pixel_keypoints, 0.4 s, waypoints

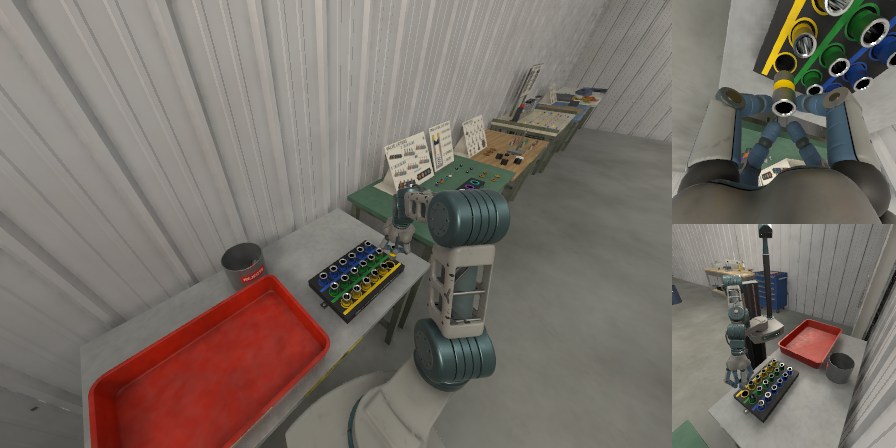R 235 76 888, 11 51 85, -48 -72 49, 30, tips 0 -30 157, 31 0 157, 0 19 152, -19 0 153. Base. Camera 1561, 0 -78 -63

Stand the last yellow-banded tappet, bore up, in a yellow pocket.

R560514525559539527554529518t500508497i487499495m500500500r500500499 B500500500
